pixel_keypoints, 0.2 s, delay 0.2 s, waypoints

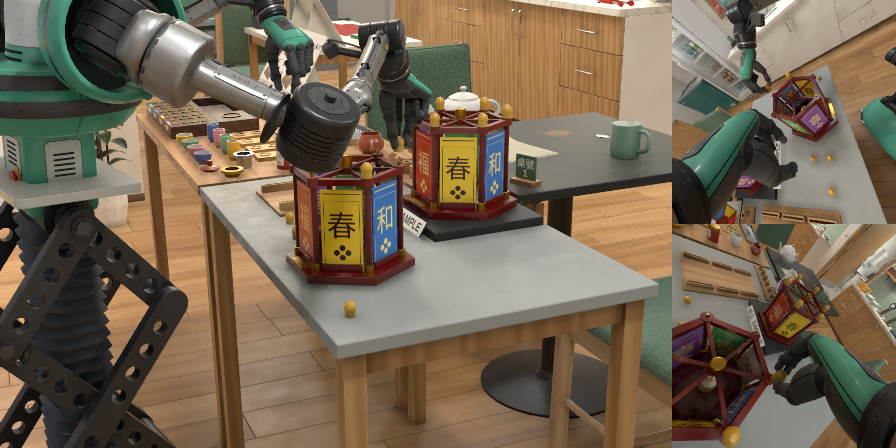R 110 -151 1682, 3 95 32, 42 -30 86, 13, tips 15 32 124, 24 59 126, 6 61 126, -10 42 56, -22 42 51. L -98 -271 1865, 2 95 31, -64 -23 73, 20, tips 15 -23 124, 15 -71 126, 6 -44 74, -10 -41 66, -22 -39 60. Base. Camera 1398, -3 -95 -32

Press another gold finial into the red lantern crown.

R559280503558381507562377500t501512497i499494498m500495498r500499501l500500500 L447202500443292501457296499t500500500i500500500m500500500r500500499l500500500 B500500500
